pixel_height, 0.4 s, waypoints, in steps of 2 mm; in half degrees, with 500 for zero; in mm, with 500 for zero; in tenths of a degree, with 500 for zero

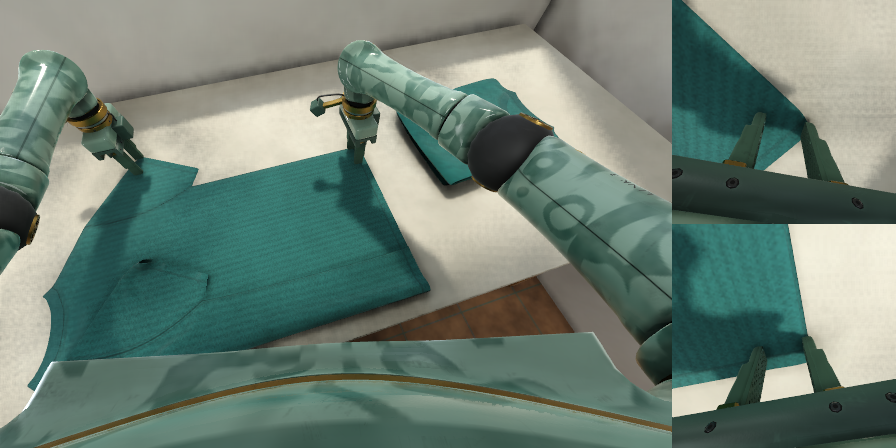R 46 496 462, 0 100 -1, -31 1 95, 40. L -478 494 427, 0 100 1, -30 -1 95, 39. Base. Camera 1311, 0 89 47, 100 0 0

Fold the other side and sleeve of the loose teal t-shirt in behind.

R354152406500500500500 L136162407500500500501 B500500500
